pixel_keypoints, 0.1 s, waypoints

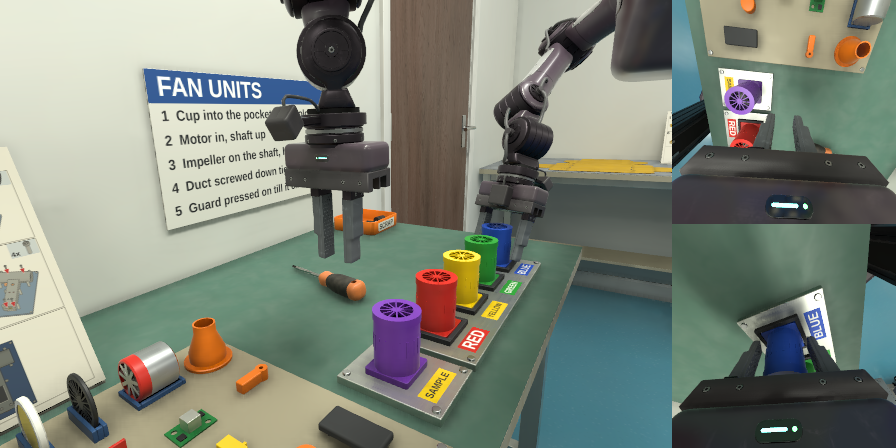R 297 47 732, -24 97 5, 57 19 -80, 66. L 3 28 460, 4 97 25, -81 -12 57, 26. Base. Camera 281, -4 -97 -25

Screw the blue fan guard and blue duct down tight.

R676442501639528499680545500 L497378497486531500518540500 B500500500
